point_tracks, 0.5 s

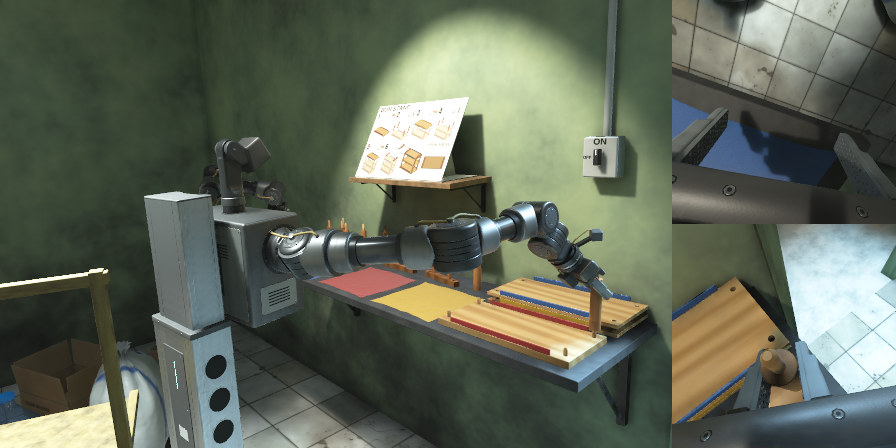R 648 166 1179, 73 63 26, 18 18 -97, 25. L -220 150 1980, 6 98 19, -71 -9 70, 110. Base. Camera 1368, -6 -98 -19
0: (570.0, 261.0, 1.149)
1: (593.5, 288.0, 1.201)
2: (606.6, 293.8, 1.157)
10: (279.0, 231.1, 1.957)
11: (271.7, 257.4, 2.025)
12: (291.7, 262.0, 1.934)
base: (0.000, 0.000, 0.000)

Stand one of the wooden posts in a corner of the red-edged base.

0: (569.5, 265.8, 1.151)
1: (596.5, 294.1, 1.191)
2: (602.3, 296.8, 1.172)
10: (278.9, 231.1, 1.957)
11: (271.6, 257.4, 2.025)
12: (291.6, 262.0, 1.934)
